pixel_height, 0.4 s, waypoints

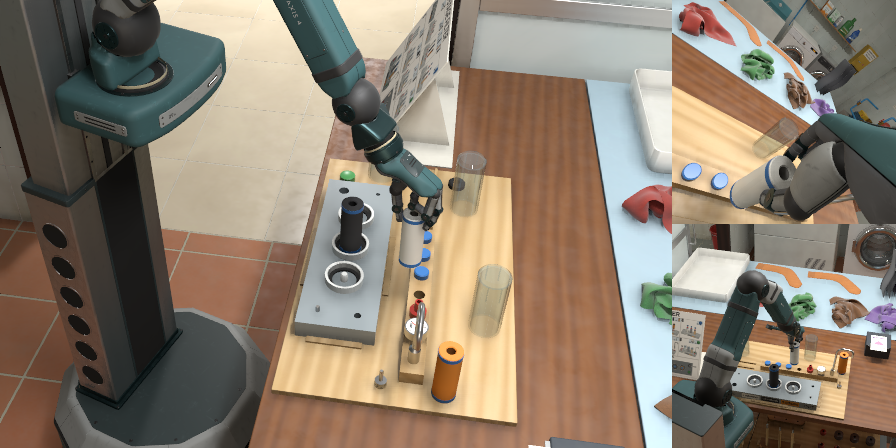R 159 902 1036, 0 100 -1, 89 -1 -45, 19, tips 15 22 124, 15 67 125, 7 45 63. Base. Camera 1096, 2 66 75, 100 -3 0

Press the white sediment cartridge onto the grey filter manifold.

R372178177501479500485t502525492i504476491m500500500 B500500500
